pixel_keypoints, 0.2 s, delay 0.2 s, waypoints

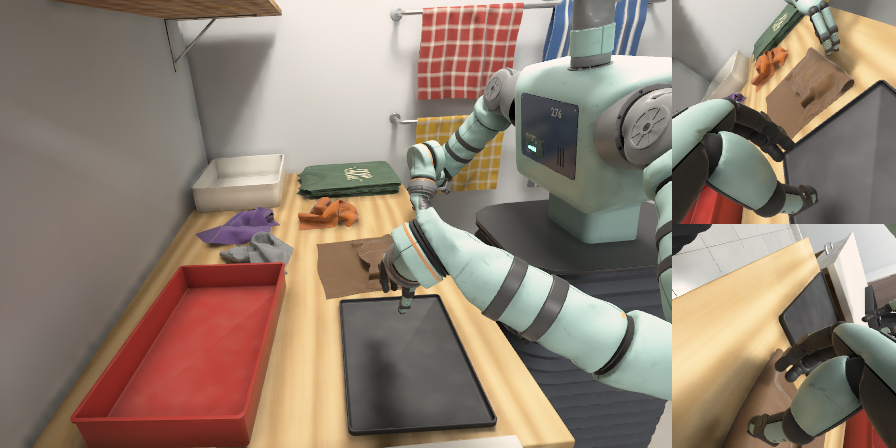R 179 50 873, -26 89 38, 8 41 -91, 44, tips 12 11 104, 18 68 105, 3 68 105. L 97 115 620, 1 82 57, 23 56 -80, 35, tips 13 -16 105, 18 -63 105, 3 -63 105. Base. Camera 1258, -5 -90 -43

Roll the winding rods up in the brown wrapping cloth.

R598480522574542512583561521t500500500i500500500 L566516500567627496553587503t500500500m500499499 B500500500
